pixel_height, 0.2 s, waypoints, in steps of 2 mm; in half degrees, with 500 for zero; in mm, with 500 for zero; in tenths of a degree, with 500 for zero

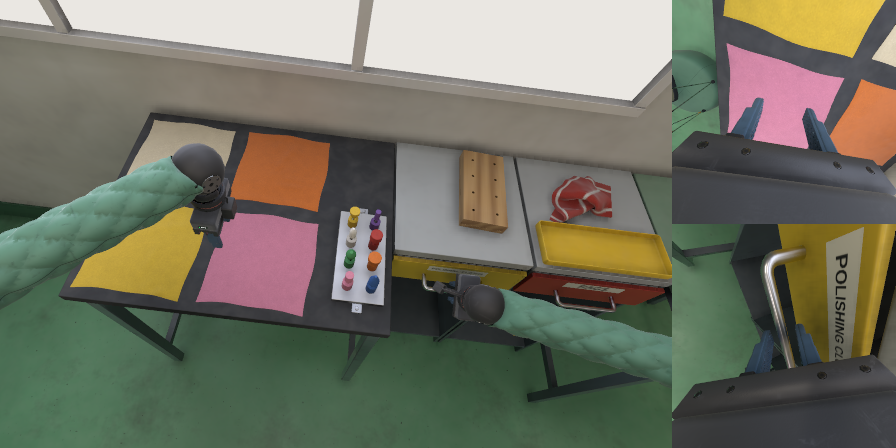R 399 964 367, 4 88 47, 8 -47 88, 32. L -199 728 406, 0 100 -1, 9 1 100, 56. Base. Camera 1709, 6 86 51, 100 -7 0

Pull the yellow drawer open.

R452291372499500500488 L219229491500500499500 B500500500
